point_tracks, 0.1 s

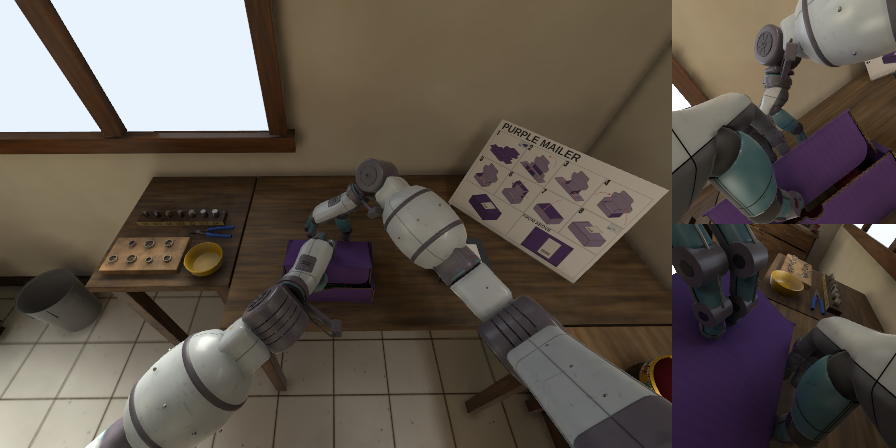R -20 54 858, -2 76 65, -99 -9 8, 49, tips 21 23 153, 30 93 154, 6 93 155. L -28 103 718, 12 25 96, -21 95 -22, 51, tips 22 -22 153, 30 -93 155, 6 -93 154. Base. Head 0 49. Camera 727, 0 -66 -75
0: (328.3, 208.9, 0.780)
1: (340.0, 242.5, 0.856)
2: (316.4, 240.2, 0.861)
3: (0.021, 0.023, 0.153)
4: (0.030, 0.093, 0.154)
5: (0.006, 0.093, 0.155)
10: (314.5, 258.7, 0.603)
11: (320.3, 279.6, 0.710)
12: (326.6, 251.2, 0.726)
13: (0.022, -0.022, 0.153)
14: (0.030, -0.093, 0.155)
15: (0.006, -0.093, 0.154)
base: (0.000, 0.000, 0.000)
head: (-0.001, 0.849)

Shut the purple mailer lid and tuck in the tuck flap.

0: (328.2, 208.9, 0.780)
1: (340.1, 242.5, 0.856)
2: (316.2, 240.2, 0.861)
3: (0.022, 0.023, 0.153)
4: (0.030, 0.093, 0.155)
10: (313.2, 266.3, 0.604)
11: (320.3, 282.1, 0.715)
12: (326.0, 254.8, 0.726)
13: (0.022, -0.025, 0.153)
14: (0.030, -0.092, 0.155)
